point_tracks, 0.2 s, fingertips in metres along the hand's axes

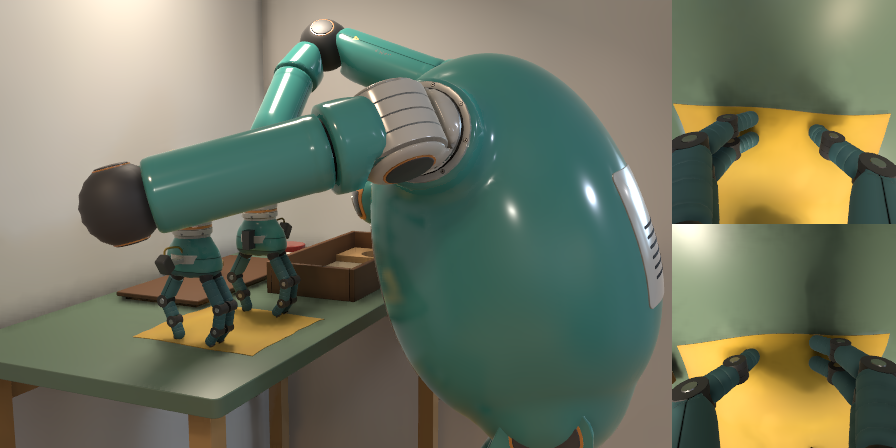R -122 136 1455, 3 99 15, 88 4 -47, 49, tips 0 -33 145, 12 33 146, -12 33 146. L -209 162 1295, 2 99 15, -88 -5 47, 50, tips 0 34 145, 12 -33 146, -12 -33 146. Base. Camera 377, -1 -99 -16
0: (259.6, 233.2, 1.437)
1: (245.4, 301.7, 1.471)
2: (280.0, 305.3, 1.439)
3 thumb: (0.000, -0.033, 0.145)
4 index: (0.012, 0.033, 0.146)
5 middle: (-0.012, 0.033, 0.146)
10: (192.4, 252.4, 1.277)
11: (177.4, 328.6, 1.311)
12: (214.8, 333.7, 1.278)
13 thumb: (0.000, 0.034, 0.145)
14 index: (0.012, -0.033, 0.146)
15 middle: (-0.012, -0.033, 0.146)
base: (0.000, 0.000, 0.000)

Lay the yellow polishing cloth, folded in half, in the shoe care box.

0: (259.4, 234.9, 1.438)
1: (245.2, 303.3, 1.472)
2: (280.2, 306.8, 1.439)
3 thumb: (0.000, -0.034, 0.145)
10: (192.2, 255.7, 1.278)
11: (177.4, 331.9, 1.312)
12: (215.1, 336.8, 1.279)
